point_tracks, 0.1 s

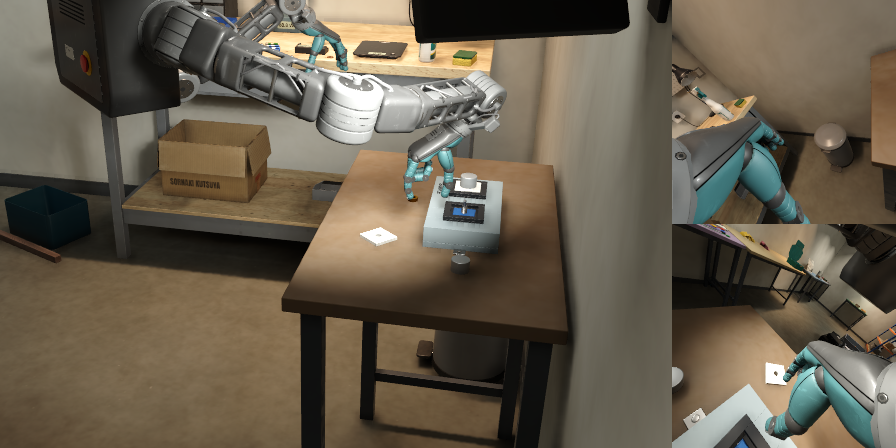R 184 -65 1655, 0 91 41, -99 6 -13, 37, tips 16 10 125, 15 82 126, 6 44 73, -10 40 65. L -26 -415 2189, -1 91 42, -82 23 -52, 96, tips 15 12 123, 21 -106 124, 4 -106 125, -13 -107 122. Base. Camera 740, 1 -91 -42
0: (429.1, 134.4, 1.606)
1: (439.7, 190.3, 1.659)
2: (412.2, 191.7, 1.651)
3: (0.016, 0.010, 0.125)
4: (0.015, 0.082, 0.126)
5: (0.006, 0.044, 0.073)
6: (-0.010, 0.040, 0.065)
10: (325.7, 22.8, 2.138)
11: (307.2, 71.0, 2.159)
12: (343.1, 65.2, 2.219)
13: (0.015, 0.012, 0.123)
14: (0.021, -0.106, 0.124)
15: (0.004, -0.106, 0.125)
16: (-0.013, -0.107, 0.122)
base: (0.000, 0.000, 0.000)

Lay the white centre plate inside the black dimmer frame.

0: (403.4, 144.9, 1.610)
1: (413.5, 198.5, 1.672)
2: (387.9, 203.4, 1.648)
3: (0.015, 0.008, 0.125)
4: (0.014, 0.085, 0.126)
5: (0.006, 0.043, 0.074)
6: (-0.010, 0.040, 0.066)
10: (325.6, 22.9, 2.139)
11: (307.1, 71.0, 2.159)
12: (343.0, 65.2, 2.220)
